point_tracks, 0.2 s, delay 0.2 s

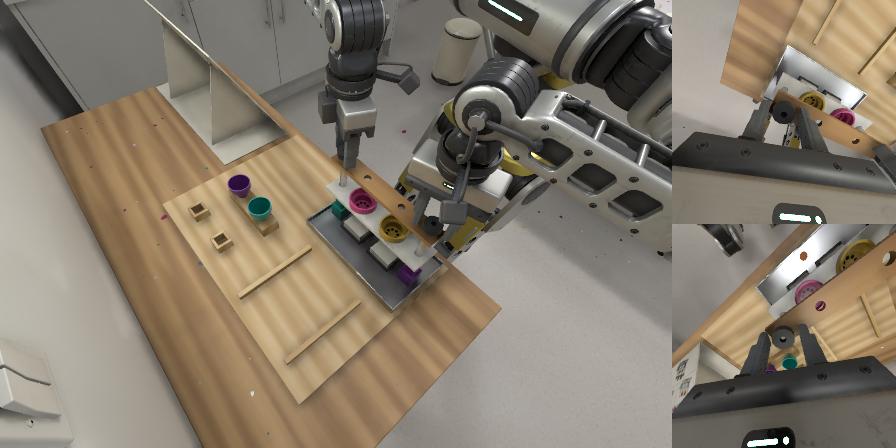R 17 -127 563, -3 56 83, 26 80 -54, 40. L 146 -1 479, -3 56 83, -82 -49 30, 40. Base. Camera 1398, 3 -56 -83
0: (349.2, 88.2, 0.464)
1: (340.2, 139.0, 0.579)
2: (349.8, 162.5, 0.547)
10: (461.1, 165.4, 0.380)
11: (414.9, 213.0, 0.488)
12: (451.5, 232.5, 0.470)
base: (0.000, 0.000, 0.000)

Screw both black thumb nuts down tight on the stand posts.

0: (348.9, 88.0, 0.464)
1: (328.8, 145.2, 0.569)
2: (360.7, 155.4, 0.557)
10: (461.3, 165.2, 0.380)
11: (414.5, 226.9, 0.474)
12: (450.9, 218.2, 0.484)
